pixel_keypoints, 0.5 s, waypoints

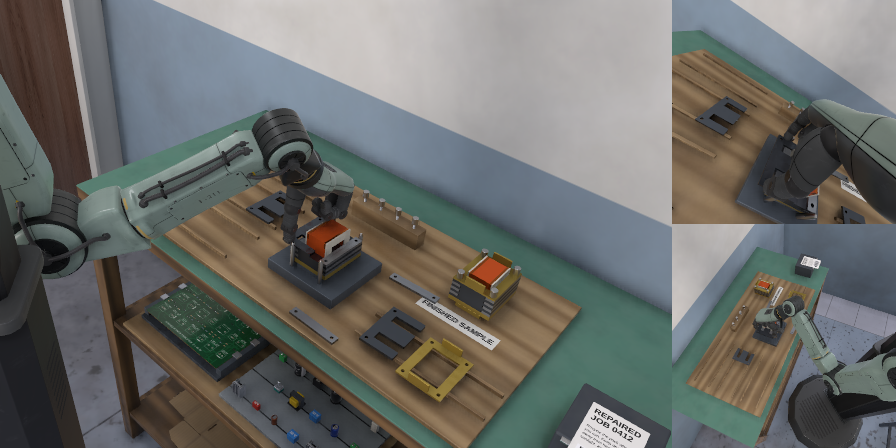R -46 -2 1099, -17 75 64, 66 -39 64, 51, tips 20 8 149, 20 104 150, 8 52 86, -13 49 76. Base. Camera 744, 9 -80 -59

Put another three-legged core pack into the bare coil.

R483406494461499499484480490t500514500i501488500m500500500r500499501
